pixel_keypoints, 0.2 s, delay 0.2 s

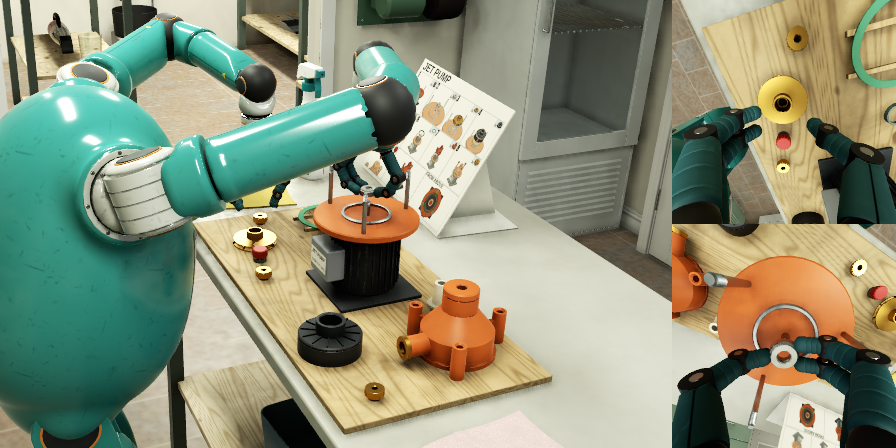R 56 -51 1607, -3 91 41, -81 -26 52, 21, tips 0 -21 129, 12 18 131, -12 17 131. L -155 -46 1790, -4 91 42, 99 -2 13, 50, tips 0 34 146, 12 -33 147, -12 -33 147. Base. Camera 813, 4 -91 -42

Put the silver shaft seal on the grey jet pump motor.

R534363502537463505524457500t500507497i500492496m500493497 L420377500440463500401464500t500500500i500500500m500500500
